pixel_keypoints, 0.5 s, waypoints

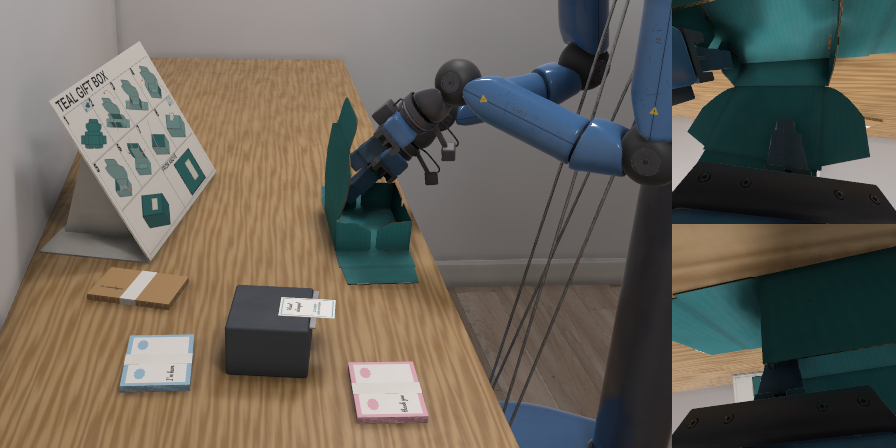R 25 -57 1724, -72 67 21, 11 41 -90, 1. L 35 -108 1560, -72 52 46, -26 42 -87, 0. Base. Camera 1492, 4 -91 -41

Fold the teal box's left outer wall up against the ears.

R558392502511454500513459503 L542345493488409492492402495 B501500500
